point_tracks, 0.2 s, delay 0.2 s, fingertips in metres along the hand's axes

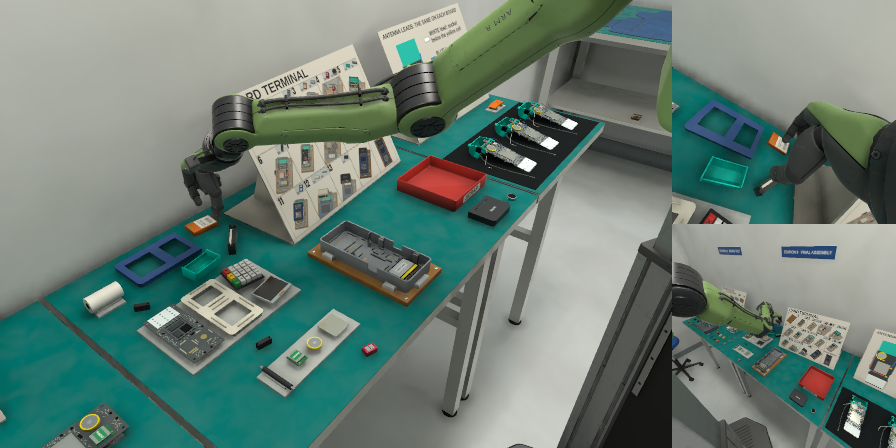R -235 -33 963, 1 80 60, -71 -42 57, 27, tips 15 18 124, 15 76 126, 6 43 74, -10 41 66. Base. Camera 1443, 0 -82 -57
0: (194.9, 146.6, 0.890)
1: (213.3, 210.0, 0.950)
2: (198.7, 199.7, 0.976)
3 thumb: (0.015, 0.018, 0.124)
4 index: (0.015, 0.076, 0.126)
5 middle: (0.006, 0.043, 0.074)
6 ring: (-0.010, 0.041, 0.066)
base: (0.000, 0.000, 0.000)

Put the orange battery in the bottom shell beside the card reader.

0: (183.6, 135.0, 0.945)
1: (202.2, 195.8, 1.003)
2: (189.1, 186.6, 1.030)
4 index: (0.015, 0.076, 0.125)
5 middle: (0.007, 0.043, 0.074)
